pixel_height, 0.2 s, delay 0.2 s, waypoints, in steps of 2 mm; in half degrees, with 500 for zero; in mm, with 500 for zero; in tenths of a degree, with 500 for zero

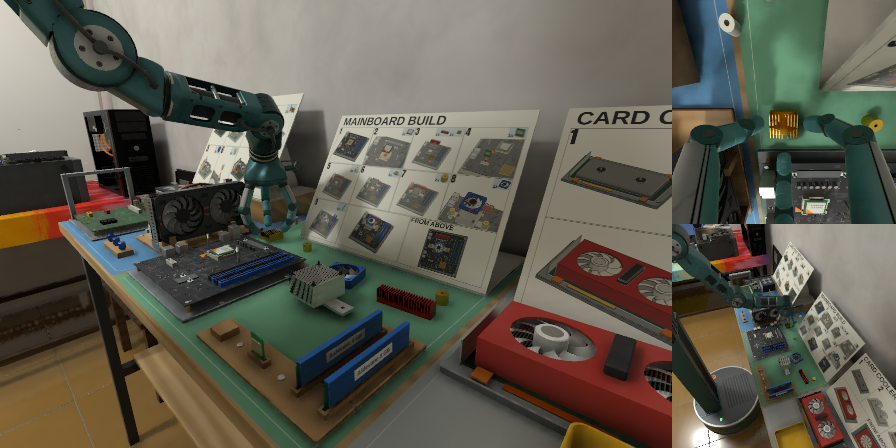R -155 225 750, 0 100 -1, 27 -1 -96, 53, tips 0 -35 153, 30 18 152, -30 17 153. Base. Camera 1060, -1 29 96, 100 2 0

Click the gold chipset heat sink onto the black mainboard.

R269230411500500500500t500499500i500499500m500499500
